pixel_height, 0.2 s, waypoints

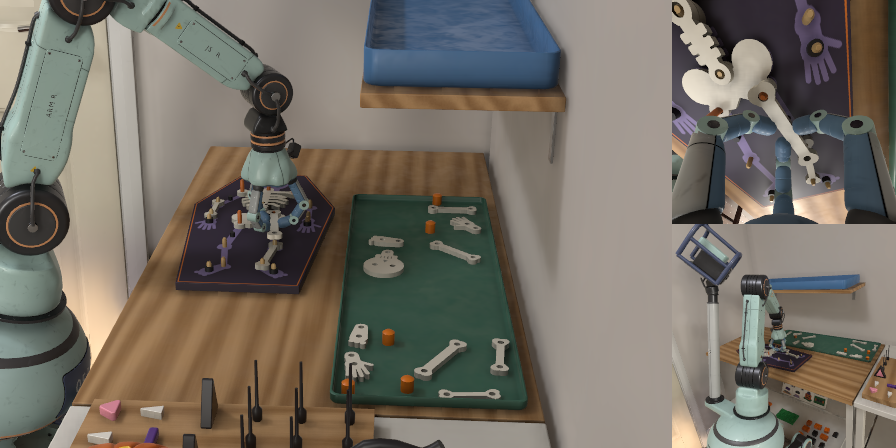R -110 709 1688, 1 100 2, 55 1 -83, 18, tips 0 -18 132, 16 10 132, -14 7 132. Base. Camera 745, 0 38 92, 100 -1 0

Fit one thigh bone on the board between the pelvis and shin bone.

R270231027500500500498t500500500i499499500m501501500 B500500500
